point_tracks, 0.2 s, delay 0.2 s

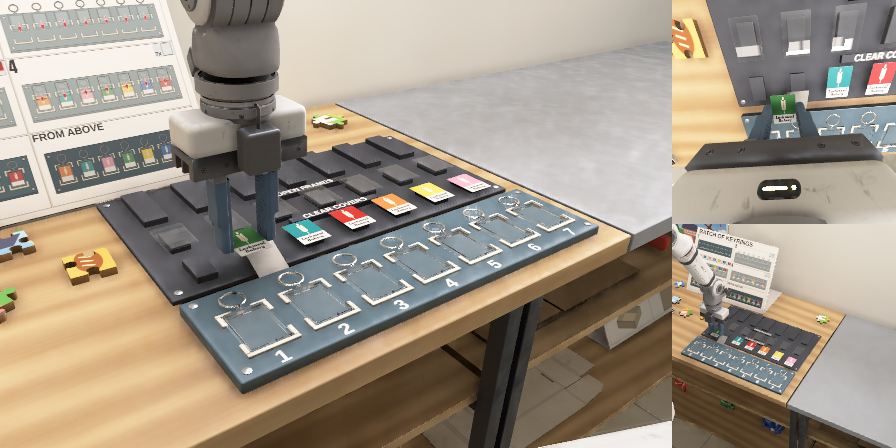R -86 8 573, -2 88 47, 81 -26 52, 34. Camera 317, 2 -88 -47
0: (237.7, 108.7, 0.516)
1: (218.7, 238.7, 0.559)
2: (269.0, 223.7, 0.587)

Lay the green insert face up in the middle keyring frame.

0: (339.4, 108.4, 0.521)
1: (314.8, 237.0, 0.565)
2: (359.2, 222.0, 0.592)
